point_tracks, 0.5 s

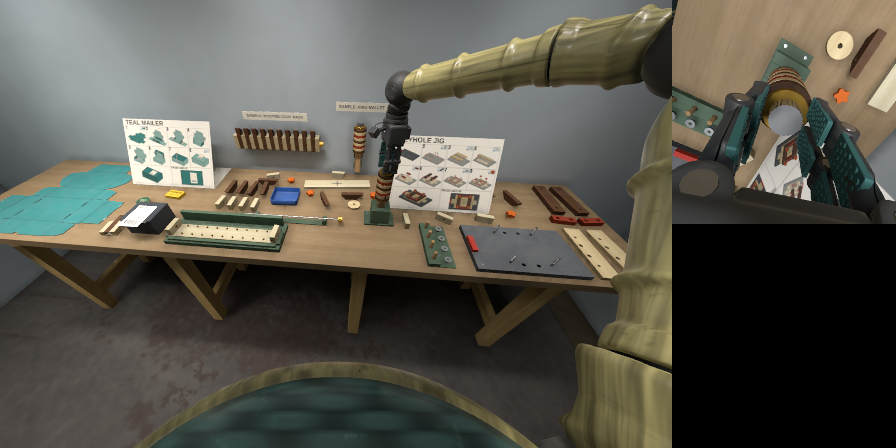R 177 -200 789, 0 72 69, -12 -69 72, 39. Base. Camera 656, 0 -72 -69
0: (393.1, 129.2, 0.705)
1: (389.4, 168.9, 0.767)
2: (384.6, 160.1, 0.810)
base: (0.000, 0.000, 0.000)

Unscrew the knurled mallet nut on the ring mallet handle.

0: (392.9, 129.2, 0.706)
1: (383.9, 168.4, 0.770)
2: (389.8, 160.7, 0.807)
